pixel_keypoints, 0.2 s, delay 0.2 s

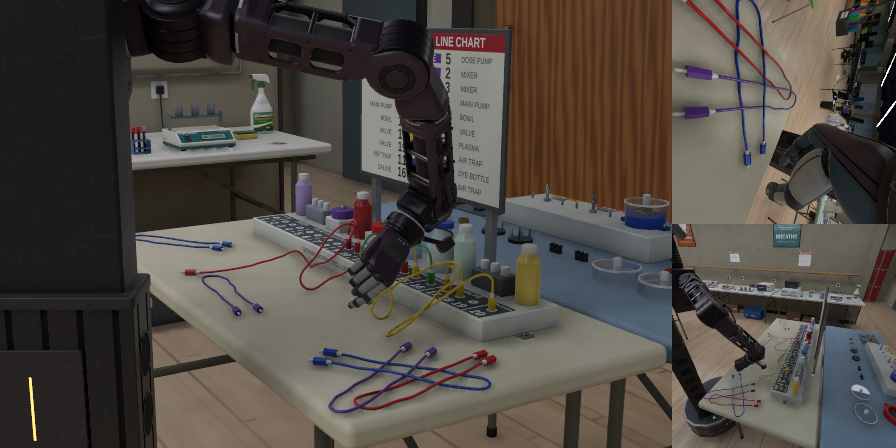R 31 113 1421, -66 63 41, -14 44 -89, 14, tips 13 21 104, 13 58 105, 6 37 62, -8 34 55, -18 33 50. Base. Camera 526, 0 -97 -22

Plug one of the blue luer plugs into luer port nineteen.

R553577470507651469499659468t500500500i500500500m500500500r500500499l501500499 B500500500
